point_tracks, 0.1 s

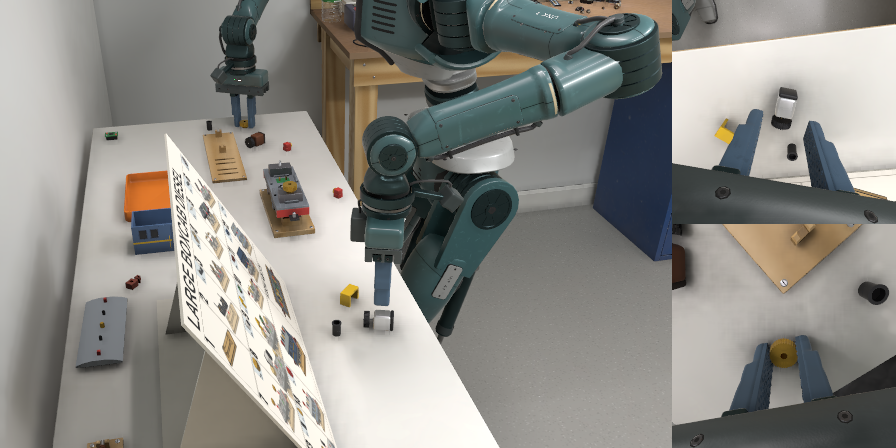R -209 -235 1671, 0 87 50, -97 -12 22, 23. L 64 86 998, -1 87 50, -11 49 -86, 39. Base. Camera 1485, 0 -87 -49
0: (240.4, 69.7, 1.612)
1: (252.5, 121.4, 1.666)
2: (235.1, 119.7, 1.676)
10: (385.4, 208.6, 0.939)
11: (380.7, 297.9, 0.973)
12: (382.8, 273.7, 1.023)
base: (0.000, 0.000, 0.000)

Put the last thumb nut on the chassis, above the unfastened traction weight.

0: (240.3, 66.8, 1.608)
1: (247.7, 118.3, 1.666)
2: (239.5, 117.5, 1.670)
10: (385.7, 208.4, 0.938)
11: (381.0, 297.7, 0.972)
12: (383.1, 273.5, 1.023)
